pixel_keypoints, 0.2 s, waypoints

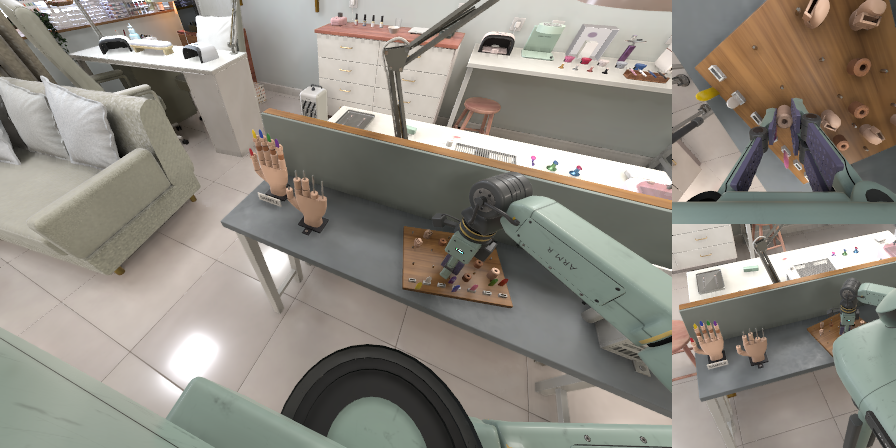R 281 112 601, 0 66 75, 71 -53 46, 17. Base. Camera 567, 0 -66 -75

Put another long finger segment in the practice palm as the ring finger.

R633515480609565487615556480
